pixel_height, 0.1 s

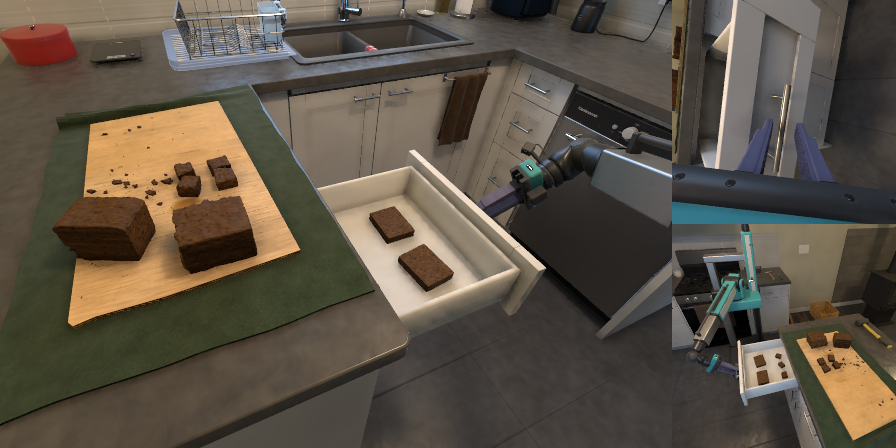R 348 559 629, -80 58 -16, 54 81 23, 34. Camera 601, 1 68 73, 100 -2 0

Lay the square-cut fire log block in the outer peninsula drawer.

R482207069505500490500
